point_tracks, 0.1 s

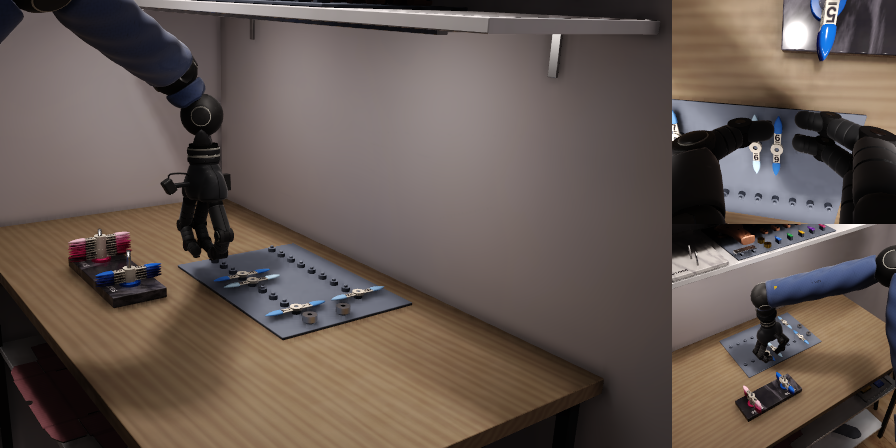R -240 61 1409, 1 98 20, -58 -16 80, 21, tips 0 -23 158, 15 21 160, -15 21 160. Base. Camera 534, 3 -96 -29
0: (204.6, 192.3, 1.384)
1: (212.4, 257.6, 1.393)
2: (202.6, 253.3, 1.425)
3: (0.000, -0.023, 0.158)
4: (0.015, 0.021, 0.160)
5: (-0.015, 0.021, 0.160)
base: (0.000, 0.000, 0.000)

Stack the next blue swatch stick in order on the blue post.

0: (227.0, 201.0, 1.405)
1: (235.6, 265.0, 1.415)
2: (225.4, 260.6, 1.447)
5: (-0.015, 0.020, 0.160)
